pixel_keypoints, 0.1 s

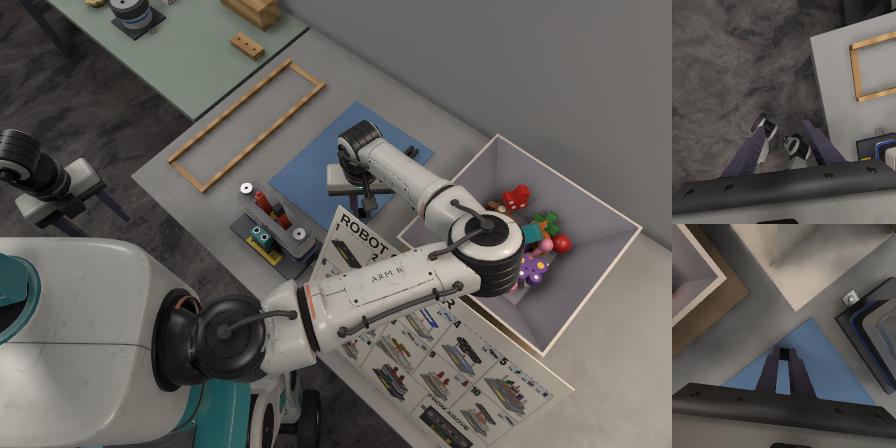R 58 -27 976, 6 42 91, -100 4 5, 17. L -468 6 896, 7 42 90, 76 -61 23, 70. Base. Camera 900, -7 -42 -90

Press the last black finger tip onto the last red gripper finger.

R524438495529479496521478495 B500500500
